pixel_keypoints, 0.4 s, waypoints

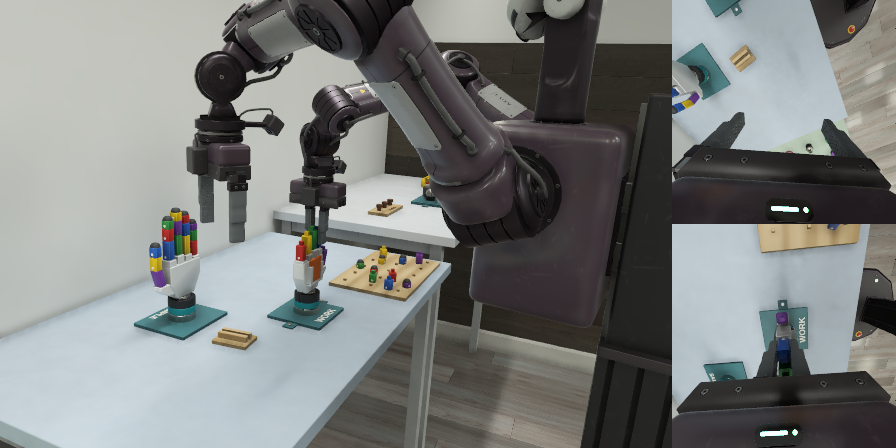R -42 29 1130, -4 97 24, 90 14 -40, 16. L -170 0 782, -4 97 25, 54 23 -81, 110. Base. Camera 466, 5 -97 -24

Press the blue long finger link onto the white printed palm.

R481448504476529501484531506 L384376499 B500500500
